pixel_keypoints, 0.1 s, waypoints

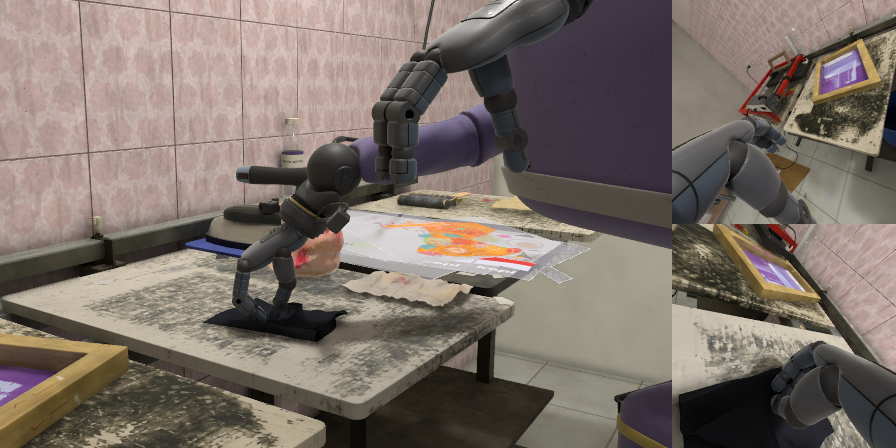R -88 114 915, 5 98 19, -99 7 -11, 2, tips 17 33 104, 26 51 105, 7 51 105. L 86 -45 495, 0 98 19, 90 -8 43, 83, tips 17 11 104, 26 -92 107, 7 -92 107. Camera 299, 0 -98 -19

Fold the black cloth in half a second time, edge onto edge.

R425498500438633500424634500t500500499i500500500m500501500 L628139499680397500559405500
